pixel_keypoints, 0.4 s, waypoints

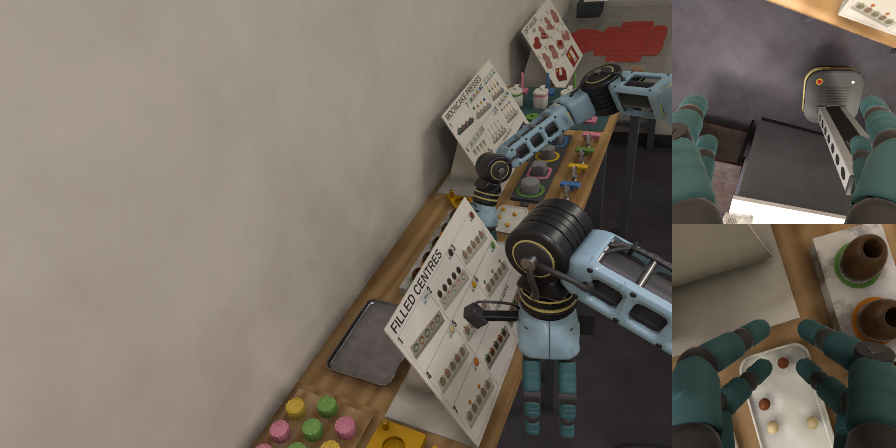R 328 77 1389, -19 95 24, -68 -31 67, 20, tips 19 -18 131, 19 18 131, -19 18 131, -19 -18 131. L 259 194 699, 20 80 56, 23 -59 77, 112, tips 19 66 131, 19 -66 131, -19 -66 131, -19 66 131. Base. Camera 1823, -19 -81 -56

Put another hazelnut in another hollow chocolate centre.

R645496517642570514626559518i500500500m500500499r500500500 L709630500 B500500500
